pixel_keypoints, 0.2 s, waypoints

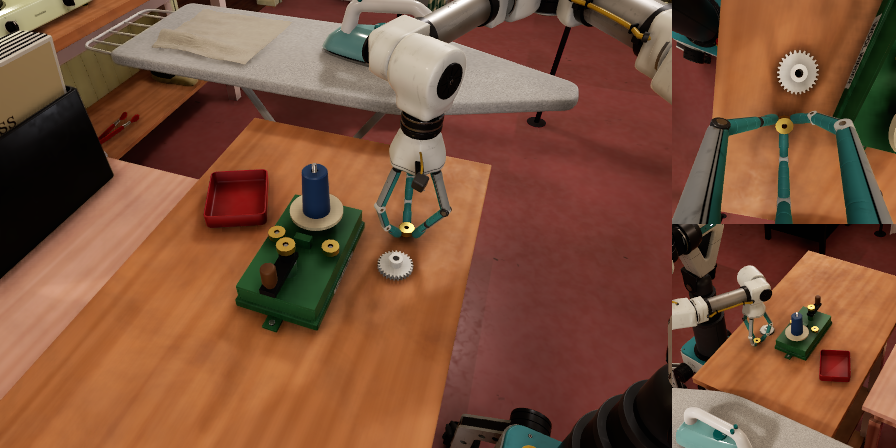R 124 7 818, 1 71 70, -82 -40 41, 22, tips 0 -16 199, 15 9 199, -16 9 199. Camera 598, -1 -71 -70

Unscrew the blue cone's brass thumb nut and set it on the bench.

R577427504576512507562503500t500509498i487493495m512493496
